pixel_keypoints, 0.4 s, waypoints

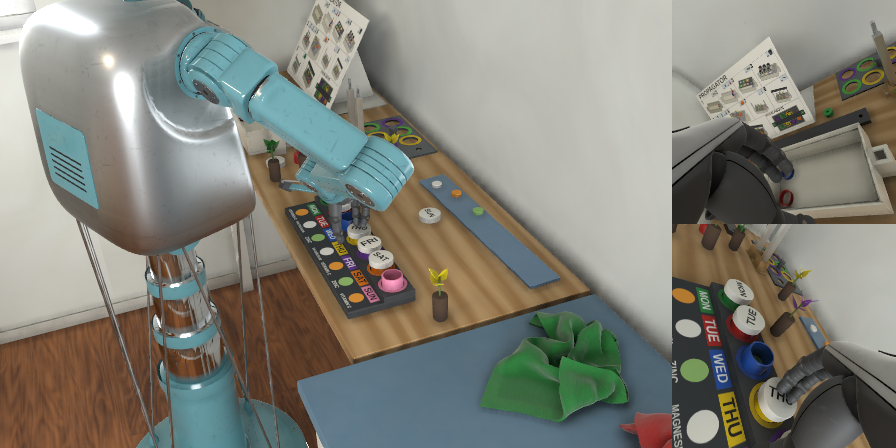R 28 11 1734, 8 84 53, 55 -48 68, 56, tips 15 13 124, 22 83 126, 4 83 126. L -293 -408 2137, 8 85 52, -66 43 -62, 47, tips 15 -16 125, 21 -78 126, 4 -78 126. Base. Camera 983, -8 -85 -52

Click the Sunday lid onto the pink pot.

R522395499515484497535458500t500497500i500501499m500501500 L380198500379270501396259499t500501500i500501500m500500500 B500500500
